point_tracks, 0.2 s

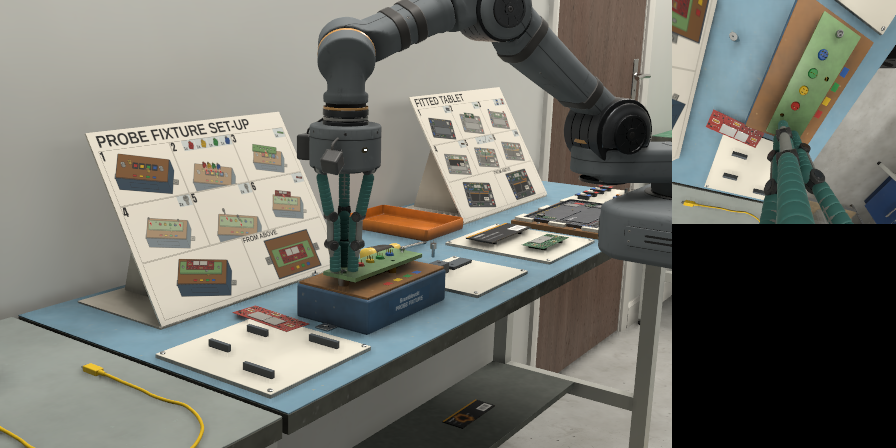R 12 54 1264, -1 97 23, 86 -11 50, 13. Base. Camera 429, 1 -97 -23
0: (344.0, 178.3, 1.236)
1: (333.1, 262.0, 1.255)
2: (352.9, 258.9, 1.272)
base: (0.000, 0.000, 0.000)

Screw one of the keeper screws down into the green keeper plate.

0: (344.1, 178.5, 1.236)
1: (337.1, 263.3, 1.250)
2: (349.0, 258.0, 1.278)
